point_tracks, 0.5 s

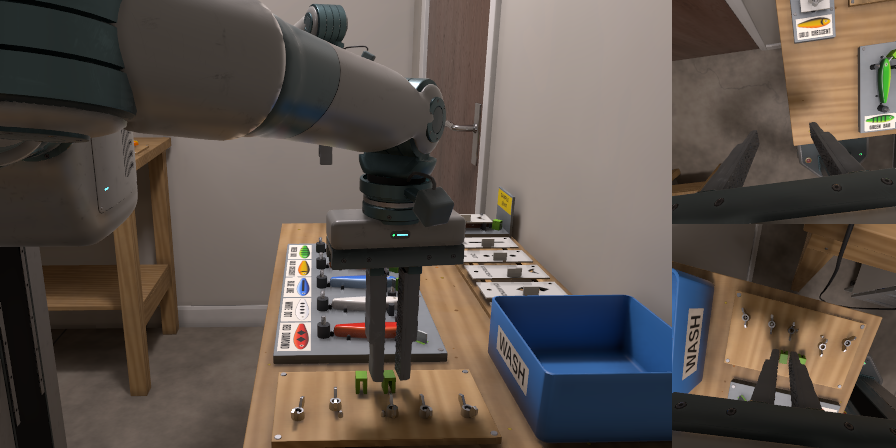R 56 148 628, -1 96 29, -99 3 -13, 16. L -22 -143 1243, -1 96 29, 5 29 -96, 80. Base. Camera 350, 0 -96 -28
0: (392.4, 256.7, 0.594)
1: (405.4, 363.5, 0.630)
2: (371.5, 365.7, 0.626)
10: (324.5, 94.9, 1.208)
11: (325.2, 158.3, 1.195)
12: (323.4, 149.8, 1.291)
base: (0.000, 0.000, 0.000)

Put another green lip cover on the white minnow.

0: (392.1, 263.6, 0.596)
1: (405.1, 369.6, 0.632)
2: (371.3, 371.9, 0.628)
10: (324.6, 94.9, 1.208)
11: (325.2, 158.3, 1.195)
12: (323.4, 149.8, 1.291)
